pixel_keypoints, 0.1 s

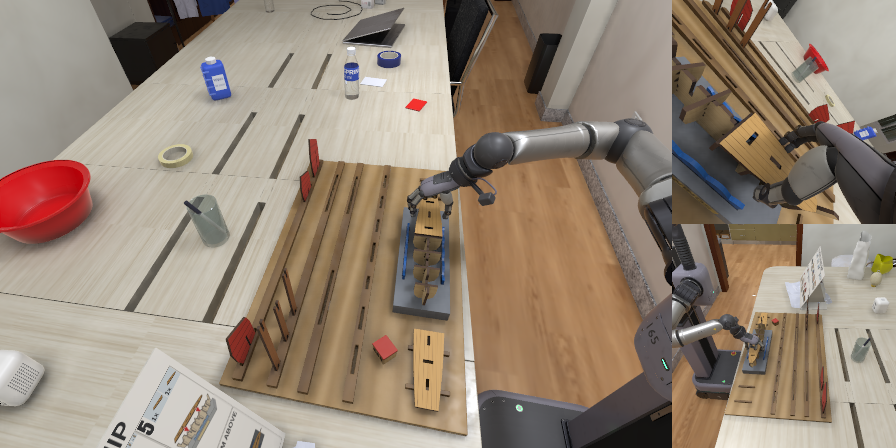R 218 -25 834, 6 69 73, -97 -13 20, 58, tips 13 4 105, 20 76 105, 5 74 105, -8 36 47. Base. Camera 711, -5 -69 -73

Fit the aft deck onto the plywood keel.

R600422500611485499573479501t500494500i500504500m500505500r500498507
